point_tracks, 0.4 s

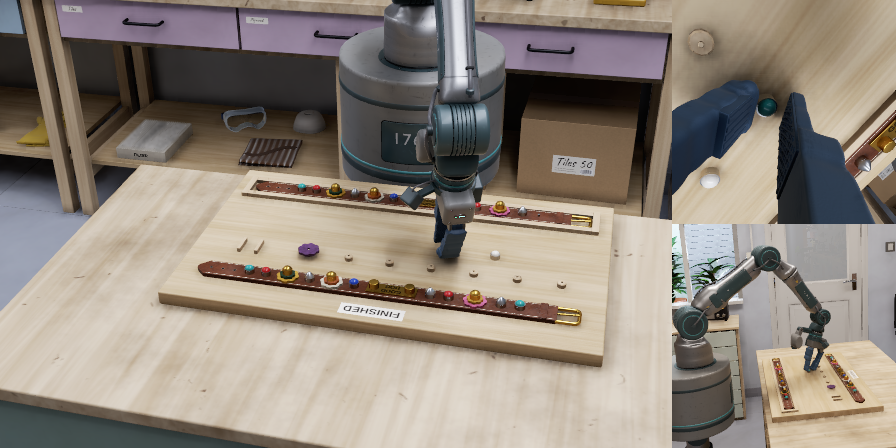R 178 23 1585, 0 64 77, -12 -76 64, 20. Camera 888, -3 -86 -51
0: (450.8, 188.1, 1.493)
1: (446.1, 246.6, 1.572)
2: (441.4, 227.7, 1.598)

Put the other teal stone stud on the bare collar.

0: (450.0, 197.8, 1.504)
1: (445.3, 255.5, 1.584)
2: (440.6, 236.6, 1.609)
